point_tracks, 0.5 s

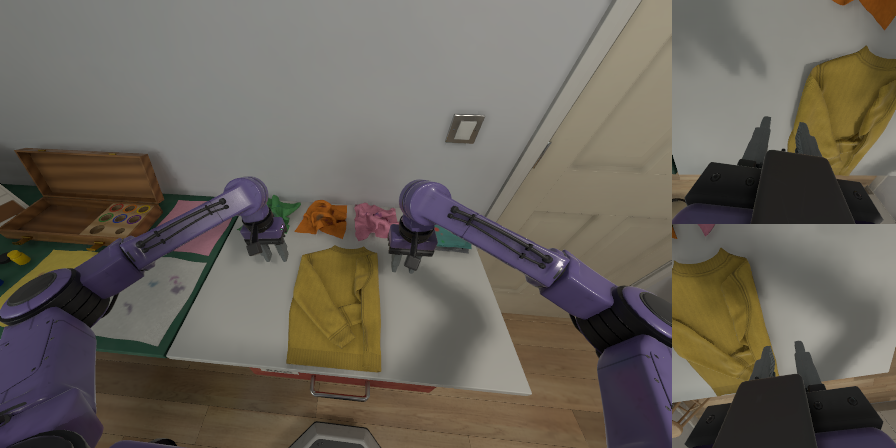R 165 103 616, 0 70 72, 100 6 -6, 31. L -162 85 679, 14 70 70, 99 -3 -16, 37. Base. Head 6 46. Camera 1455, 0 -70 -72
0: (412.7, 232.2, 0.530)
1: (391.5, 263.9, 0.618)
2: (412.3, 265.4, 0.615)
10: (260.2, 223.5, 0.595)
11: (285.5, 254.1, 0.674)
12: (265.5, 254.4, 0.683)
base: (0.000, 0.000, 0.000)
head: (0.100, 0.799)

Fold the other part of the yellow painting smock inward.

0: (382.6, 253.2, 0.505)
1: (365.9, 283.6, 0.593)
2: (387.5, 285.0, 0.589)
10: (274.0, 225.2, 0.614)
11: (297.0, 254.8, 0.693)
12: (277.5, 255.1, 0.702)
